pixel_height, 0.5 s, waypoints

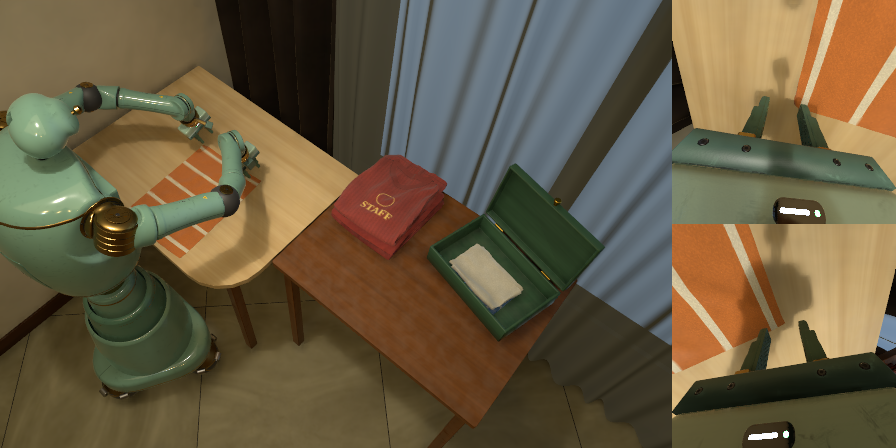R -278 1543 1211, 20 95 23, 63 -31 72, 40. L -467 1543 1373, 20 95 24, -62 31 -72, 40. Base. Camera 1615, 1 84 54, 100 -2 0

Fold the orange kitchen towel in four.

R249160121501500500500 L202125123500500500500 B500500500
